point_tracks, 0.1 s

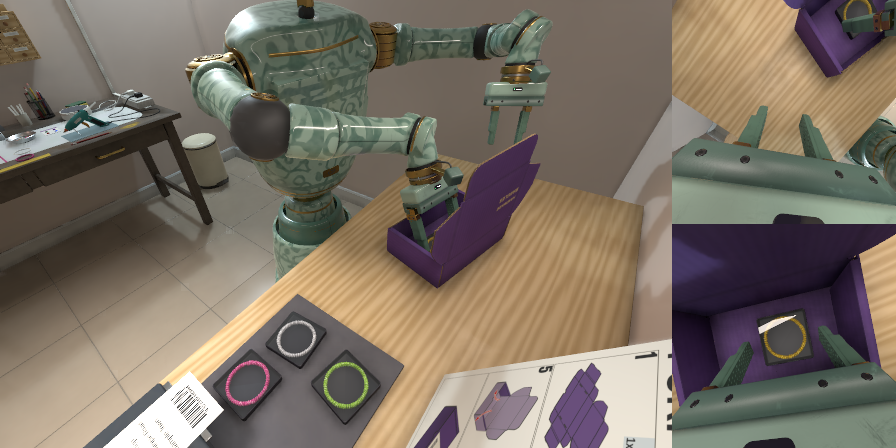R 217 22 643, 32 90 29, -80 42 -43, 92. L 392 -197 717, 0 92 39, -97 -10 23, 45. Base. Camera 475, -7 -77 -63
0: (425.4, 179.5, 0.608)
1: (456.1, 222.3, 0.667)
2: (421.0, 245.9, 0.619)
10: (515.1, 81.7, 0.671)
11: (488.3, 138.0, 0.725)
12: (519.1, 138.9, 0.709)
base: (0.000, 0.000, 0.000)

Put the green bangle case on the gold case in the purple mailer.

0: (425.0, 156.5, 0.575)
1: (457.3, 203.8, 0.633)
2: (420.4, 227.2, 0.585)
10: (514.9, 81.5, 0.671)
11: (488.1, 137.8, 0.725)
12: (518.9, 138.7, 0.709)
